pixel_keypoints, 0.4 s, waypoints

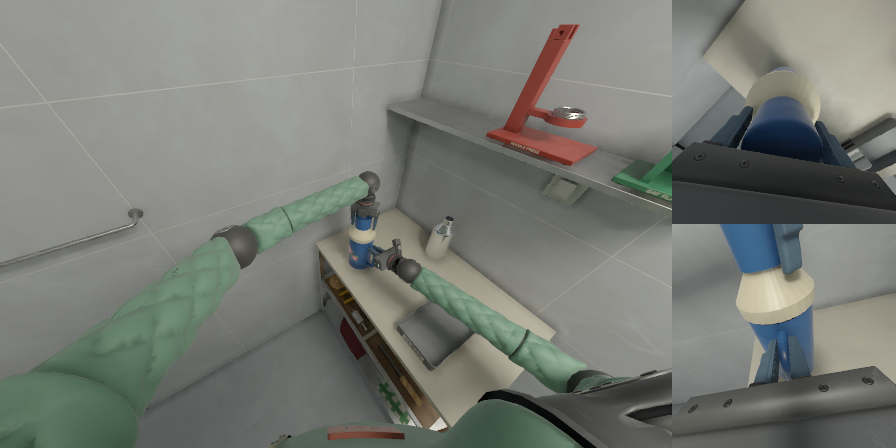R 161 110 975, -50 -29 82, 85 -37 39, 15. L 119 2 967, 0 73 69, 92 26 -28, 84. Base. Camera 915, 0 -73 -68

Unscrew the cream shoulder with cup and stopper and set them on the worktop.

R555553502534538504538535499 L529465498531511475522487520 B500500500
